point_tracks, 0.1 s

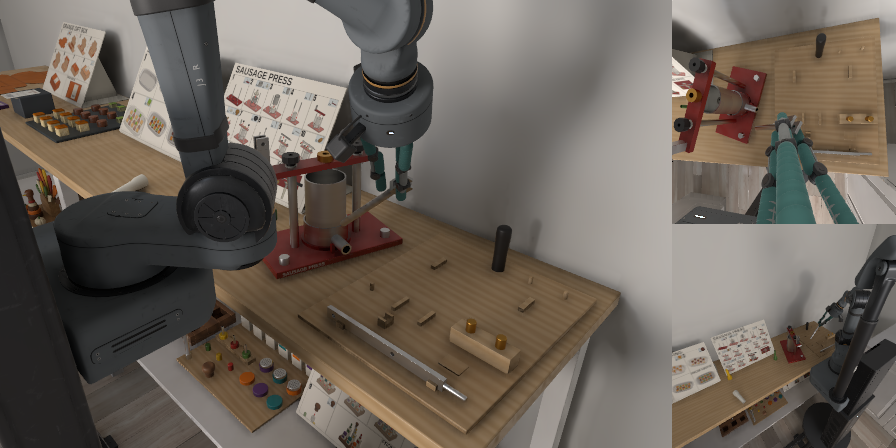R 87 -61 777, 12 52 84, 99 0 -14, 24. Base. Camera 546, 0 -88 -47
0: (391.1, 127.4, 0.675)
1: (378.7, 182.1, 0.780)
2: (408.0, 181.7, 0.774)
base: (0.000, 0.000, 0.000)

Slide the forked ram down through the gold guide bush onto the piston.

0: (387.3, 121.7, 0.677)
1: (385.0, 177.5, 0.779)
2: (398.5, 176.7, 0.776)
